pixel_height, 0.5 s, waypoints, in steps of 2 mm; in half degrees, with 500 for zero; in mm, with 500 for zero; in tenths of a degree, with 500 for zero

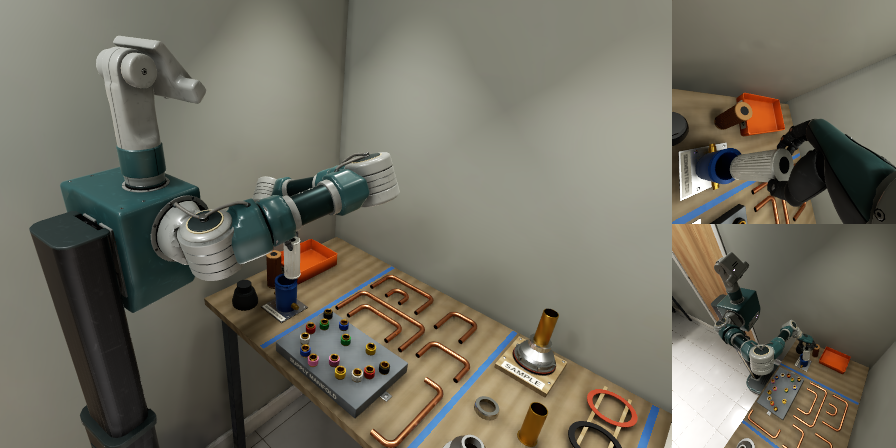R -100 630 1071, 31 95 -3, 4 1 100, 42, tips 15 16 124, 24 72 125, 6 72 125, -10 42 56, -22 42 51. Base. Camera 1711, 2 47 88, 100 -5 0

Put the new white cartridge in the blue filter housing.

R285243537499500500486t503538489i498481495m500480493r500500500l501499501 B500500500
